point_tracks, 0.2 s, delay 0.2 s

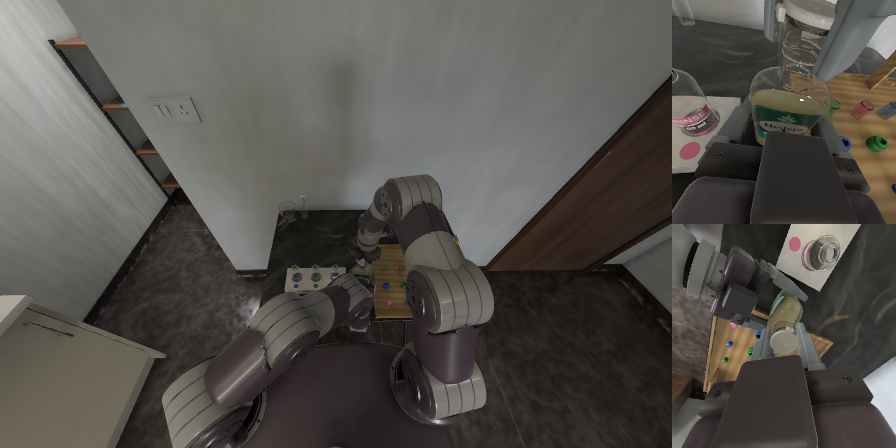R 104 146 840, 0 66 76, -60 -61 52, 34. L 105 206 918, 14 -47 87, 99 11 -10, 79. Base. Head -6 49. Camera 892, 0 -66 -75
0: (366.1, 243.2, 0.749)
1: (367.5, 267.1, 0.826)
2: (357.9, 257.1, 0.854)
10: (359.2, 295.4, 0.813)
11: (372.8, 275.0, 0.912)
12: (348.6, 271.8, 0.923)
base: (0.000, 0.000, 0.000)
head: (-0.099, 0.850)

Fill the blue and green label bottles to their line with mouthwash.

0: (371.5, 235.1, 0.717)
1: (369.1, 257.5, 0.802)
2: (365.4, 253.7, 0.812)
10: (359.1, 295.6, 0.812)
11: (371.6, 274.9, 0.911)
12: (349.7, 272.0, 0.921)
